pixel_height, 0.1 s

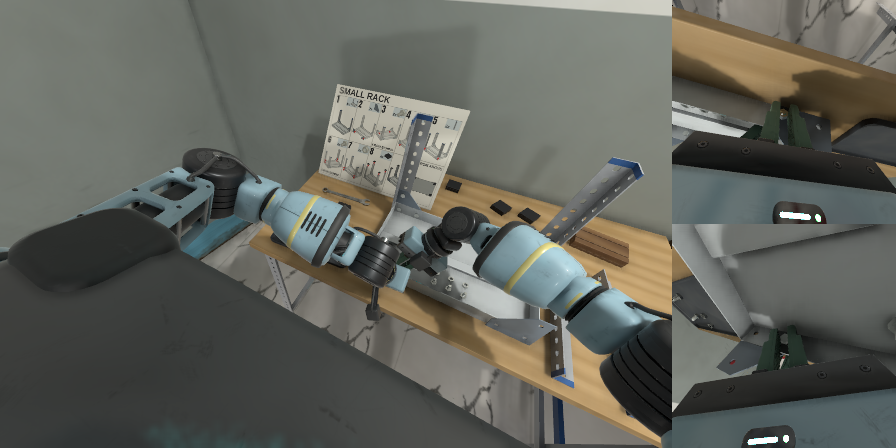R 146 551 332, -56 83 2, 75 52 -41, 12. L 125 553 305, 29 90 34, -87 10 48, 12. Base. Head 28 49. Camera 576, 0 75 66, 100 0 0

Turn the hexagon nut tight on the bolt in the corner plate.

R392268025500500501488 L386278021523500542488 B500500500
